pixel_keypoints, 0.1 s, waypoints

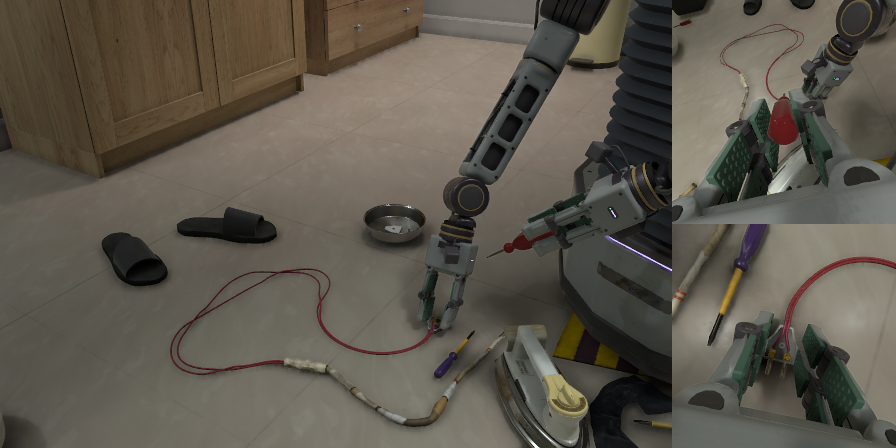R 192 172 1175, -22 97 10, -86 -24 46, 33. L 310 13 920, -64 38 66, 51 -43 74, 23. Camera 756, -2 -87 -49

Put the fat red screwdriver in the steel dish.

R611544497608641499584629497 L781462500707507491703516510
